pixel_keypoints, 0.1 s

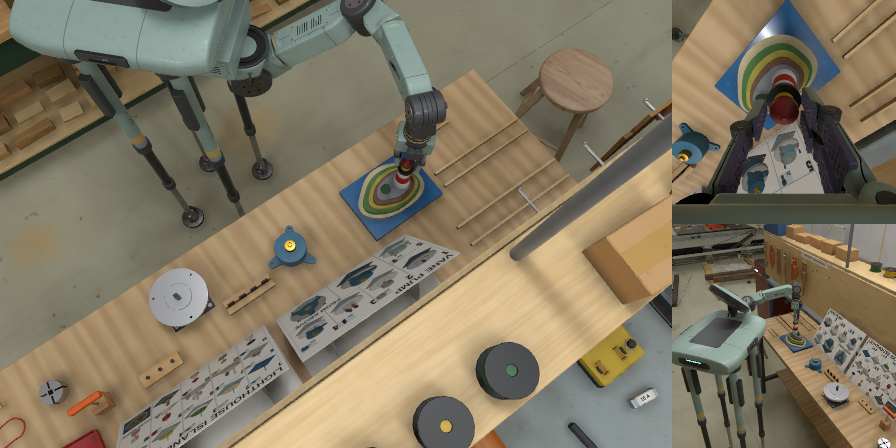R 178 -157 1324, -2 31 95, 99 13 -3, 37. Base. Camera 1412, 1 -32 -95

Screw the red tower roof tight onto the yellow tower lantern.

R578371500563403500578406500 B500500500
